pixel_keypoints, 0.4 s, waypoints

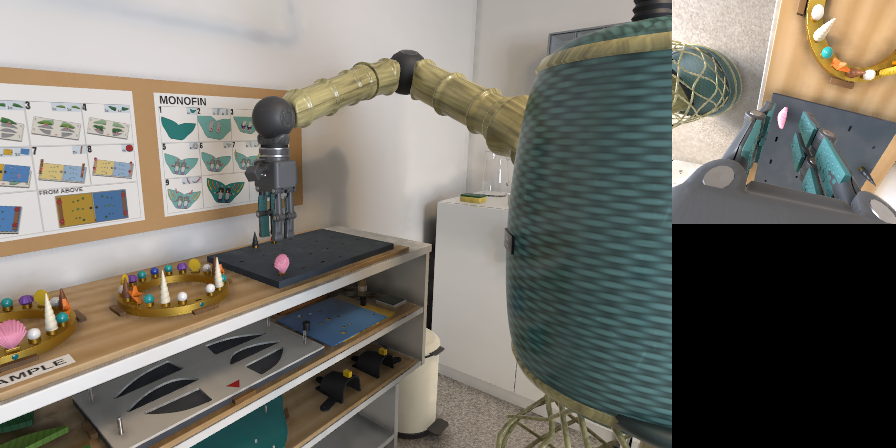R -128 11 918, 0 98 21, -70 -15 70, 34. Base. Camera 1162, 0 -98 -21

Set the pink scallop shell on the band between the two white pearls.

R452442532462525533446519530 B500500500
